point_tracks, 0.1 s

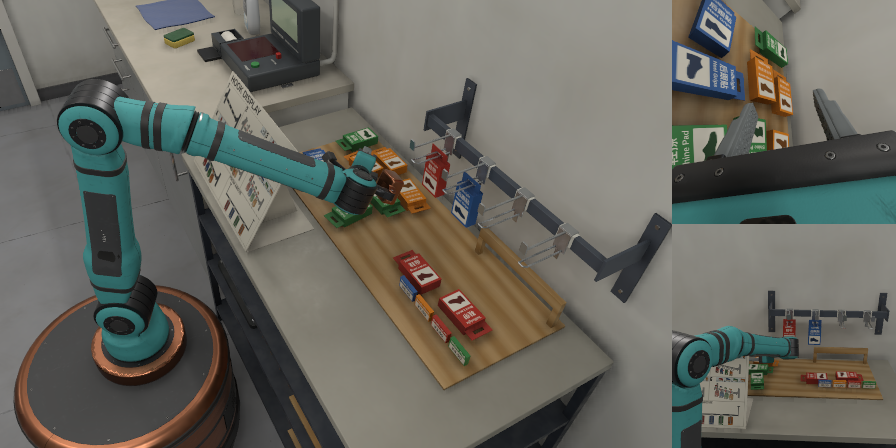R 65 -157 1450, 11 -38 92, 39 -83 -40, 64. Base. Camera 1031, 3 -73 -69
0: (356.7, 176.4, 1.340)
1: (353.7, 176.2, 1.467)
2: (366.8, 147.8, 1.434)
base: (0.000, 0.000, 0.000)

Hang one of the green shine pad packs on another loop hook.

0: (356.4, 161.6, 1.355)
1: (350.7, 177.0, 1.479)
2: (350.1, 144.9, 1.469)
